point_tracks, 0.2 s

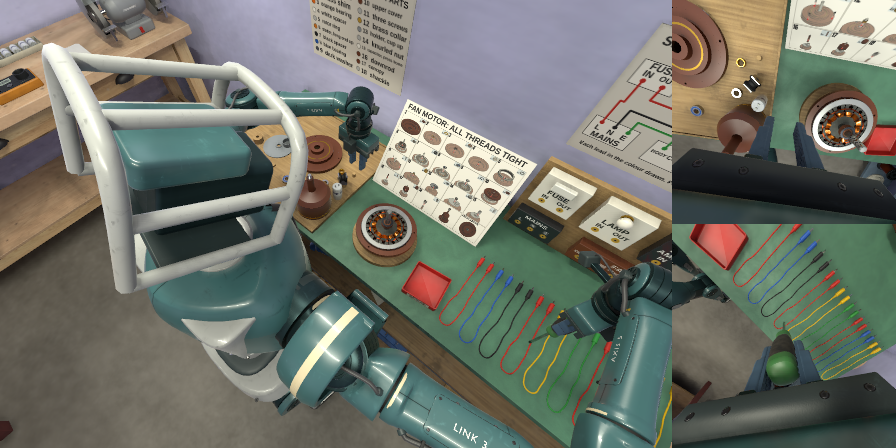R 459 201 629, 3 52 85, 94 -31 16, 29. L 64 -184 950, 3 52 86, 70 60 -38, 28. Base. Camera 928, -3 -52 -85
0: (610.5, 306.6, 0.527)
1: (557.1, 329.0, 0.625)
2: (577.4, 320.1, 0.633)
10: (357.8, 130.6, 0.847)
11: (362.3, 165.7, 0.940)
12: (350.6, 157.1, 0.959)
base: (0.000, 0.000, 0.000)

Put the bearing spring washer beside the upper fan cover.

0: (610.9, 306.7, 0.526)
1: (563.3, 326.5, 0.627)
2: (571.8, 322.8, 0.630)
10: (369.4, 142.7, 0.823)
11: (372.9, 177.4, 0.916)
12: (360.5, 168.6, 0.935)
